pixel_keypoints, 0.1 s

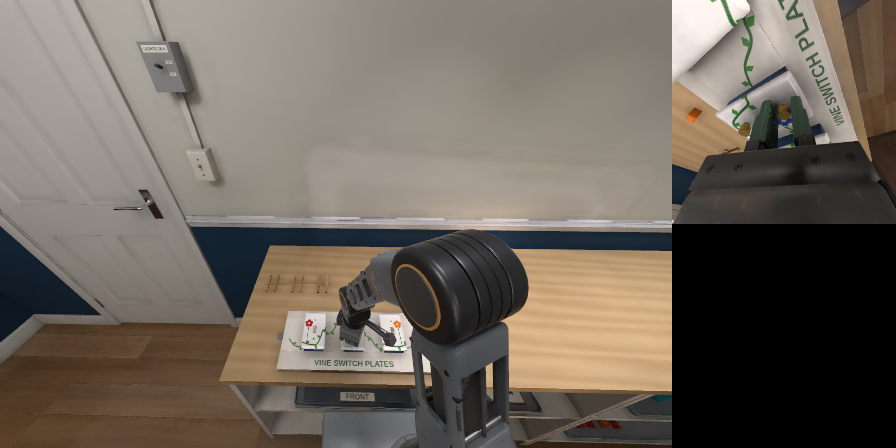R 51 330 656, 0 80 60, -38 55 -74, 20. Base. Camera 730, 0 -80 -60

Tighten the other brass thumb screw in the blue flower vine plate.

R518626491517651493515670491 B500500500
